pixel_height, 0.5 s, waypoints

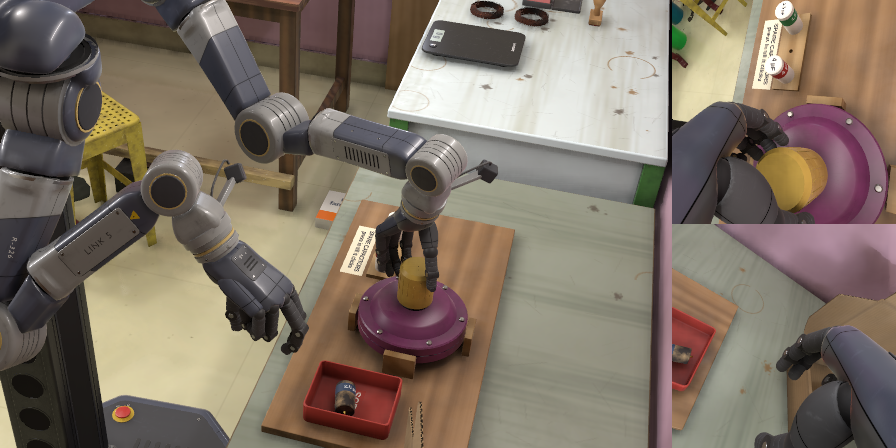R -57 876 913, 0 100 0, 91 0 -42, 60, tips 15 9 124, 23 84 126, 6 84 125, -10 40 66, -21 39 59. L 169 983 1164, 15 94 -30, 42 -34 -84, 67, tips 15 -6 124, 21 -88 125, 4 -88 125, -13 -88 121, -27 -87 110. Base. Camera 1123, 3 61 79, 100 -4 0

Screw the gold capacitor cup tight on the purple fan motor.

R263330247500500500499t500500500i500500500m500500500r500500500l500500499 L417274140499501501482t500490500i500506500m500511500r500505500l499507499 B500500500
